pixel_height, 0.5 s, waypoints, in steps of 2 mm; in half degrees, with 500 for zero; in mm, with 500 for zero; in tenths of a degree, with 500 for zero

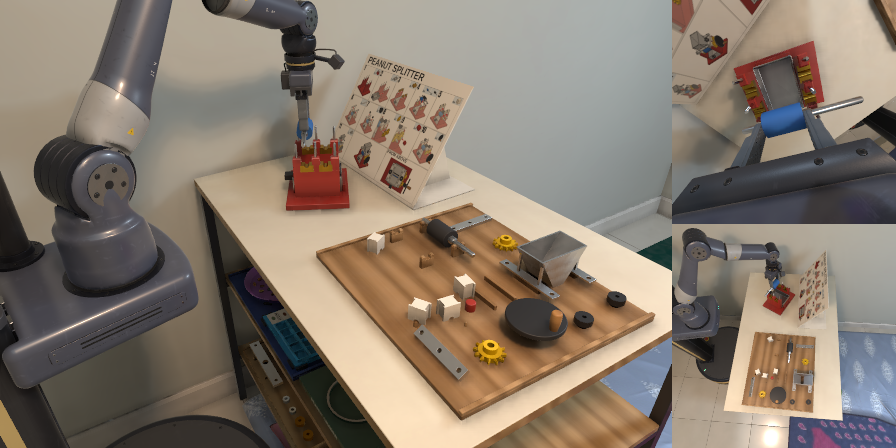R -87 389 1137, 0 100 1, 1 1 -100, 55. Base. Camera 1423, -2 51 86, 100 3 0

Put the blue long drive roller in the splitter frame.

R305133500500500500490 B500500500
